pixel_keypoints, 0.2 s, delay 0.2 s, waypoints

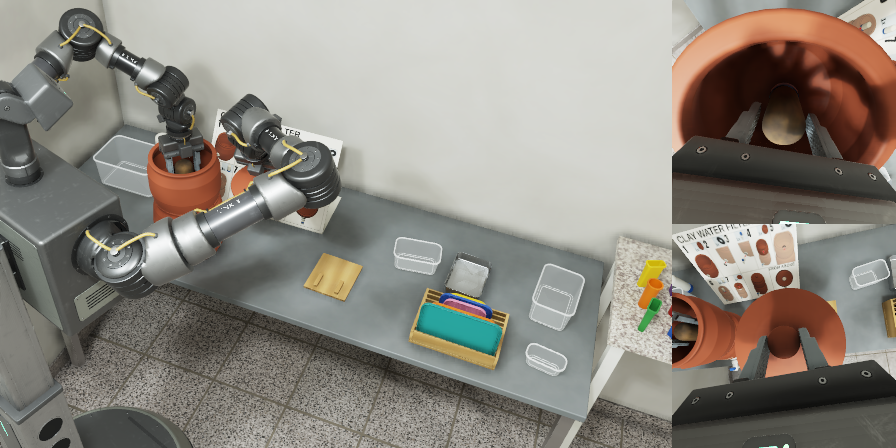R -170 -133 1717, 10 28 96, 96 23 -16, 41. L -422 -148 1922, -6 73 68, 88 -29 39, 63. Base. Camera 1523, 6 -73 -68

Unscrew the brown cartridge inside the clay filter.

R422392499422415498441422499 L345367500356416497341423503 B500500500
